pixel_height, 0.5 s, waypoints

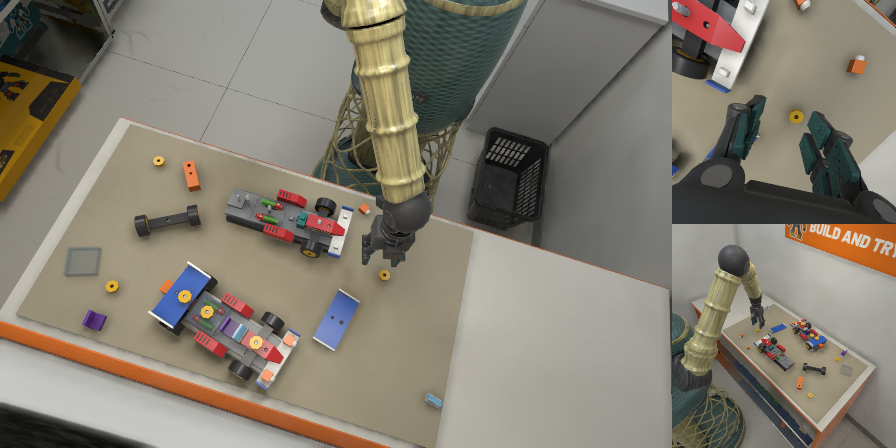R 205 962 363, -1 100 0, 100 1 -4, 55. Base. Camera 1083, 10 91 41, 99 -11 0

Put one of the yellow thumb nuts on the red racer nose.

R391264101500456500500 B500500500
